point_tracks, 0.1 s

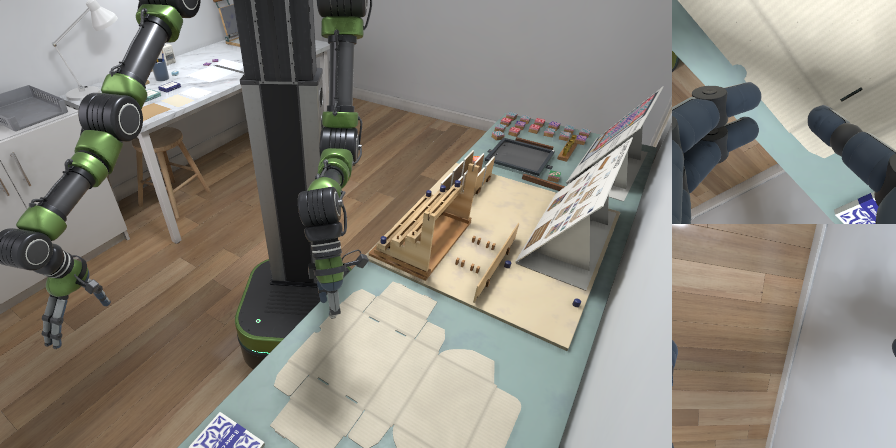R -577 215 1013, -3 89 46, -33 43 -84, 126, tips 0 -75 146, 12 74 147, -12 74 147. L -12 178 999, 2 75 66, 22 64 -74, 28, tips 0 23 146, 12 -22 147, -12 -22 147. Base. Camera 914, -3 -79 -61
0: (66.1, 274.1, 0.958)
1: (104.0, 300.0, 1.075)
2: (51.5, 339.5, 0.952)
3: (0.000, -0.075, 0.146)
4: (0.012, 0.074, 0.147)
5: (-0.012, 0.074, 0.147)
10: (327.8, 266.0, 0.920)
11: (331.9, 311.7, 0.981)
12: (327.4, 295.0, 1.017)
13: (0.000, 0.023, 0.146)
14: (0.012, -0.022, 0.147)
15: (-0.012, -0.022, 0.147)
base: (0.000, 0.000, 0.000)

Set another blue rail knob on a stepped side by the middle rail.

0: (66.2, 274.0, 0.958)
1: (104.1, 299.9, 1.075)
2: (51.6, 339.4, 0.952)
10: (353.0, 260.1, 0.930)
11: (357.1, 305.5, 0.992)
12: (347.5, 290.2, 1.026)
14: (0.012, -0.022, 0.146)
15: (-0.012, -0.022, 0.146)
